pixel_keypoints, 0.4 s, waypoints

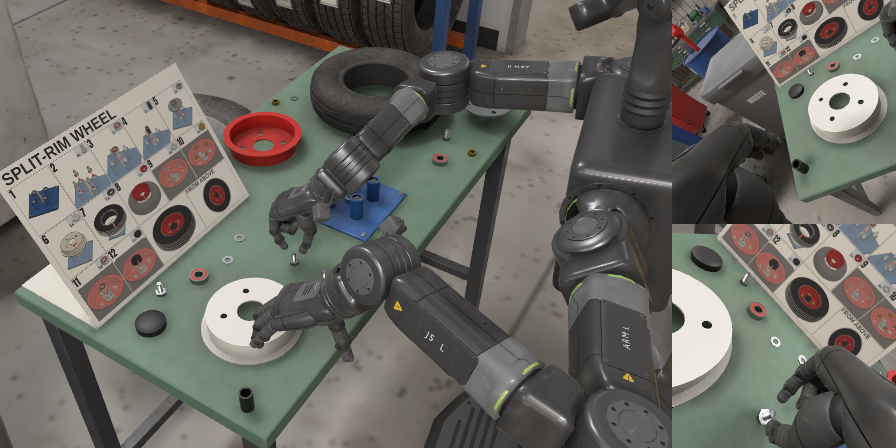R -78 39 1306, 0 75 66, -95 -20 23, 10, tips 15 29 125, 15 64 125, 6 44 75, -10 40 66, -22 39 60. L -39 161 985, 0 75 66, 92 26 -29, 96, tips 15 12 123, 21 -106 124, 4 -106 125, -13 -107 122, -28 -104 102. Base. Camera 940, 0 -75 -66

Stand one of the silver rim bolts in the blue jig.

R455468512463545512451541511t500500500i500500500m500500500r500500500l500500499 L468582501509692501433654501 B500500500
